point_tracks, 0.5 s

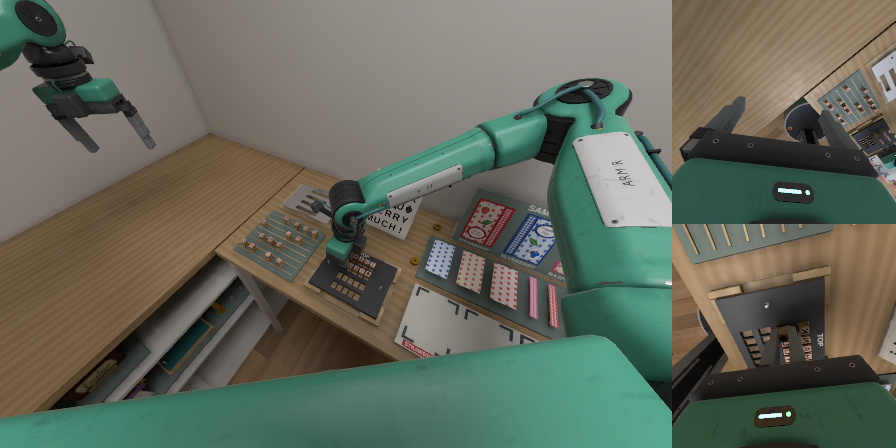R 25 96 593, 0 65 76, 50 -66 56, 13. L -479 -177 497, 0 65 76, 99 -9 8, 110. Camera 562, 0 -65 -76
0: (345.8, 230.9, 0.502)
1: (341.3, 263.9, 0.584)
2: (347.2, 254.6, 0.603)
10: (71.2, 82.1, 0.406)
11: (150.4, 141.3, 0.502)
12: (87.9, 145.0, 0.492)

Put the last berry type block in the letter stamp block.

0: (345.7, 233.6, 0.509)
1: (341.6, 265.1, 0.593)
2: (346.6, 257.2, 0.608)
10: (71.3, 82.2, 0.406)
11: (150.5, 141.3, 0.503)
12: (88.0, 145.0, 0.493)
